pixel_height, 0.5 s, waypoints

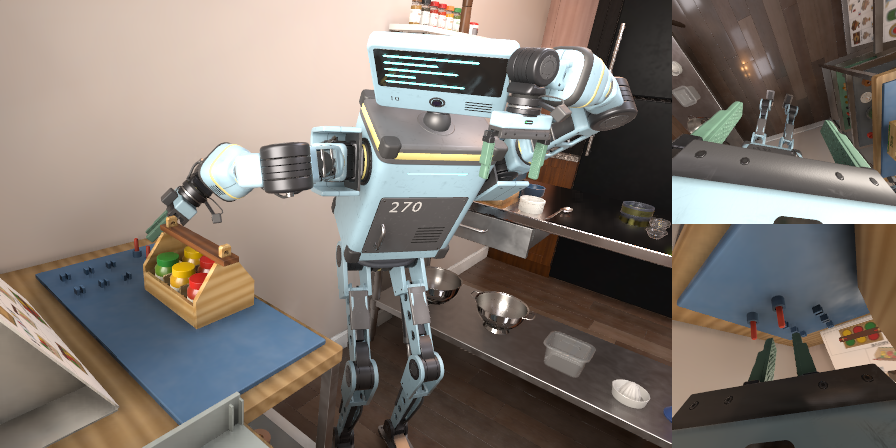R -412 437 1012, -65 71 -27, 39 1 -92, 24. L 377 197 910, 0 100 0, -96 0 -26, 110. Base. Camera 529, 3 35 94, 100 -8 0

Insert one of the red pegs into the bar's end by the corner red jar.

R152246056499500499500 L509172332 B500500500
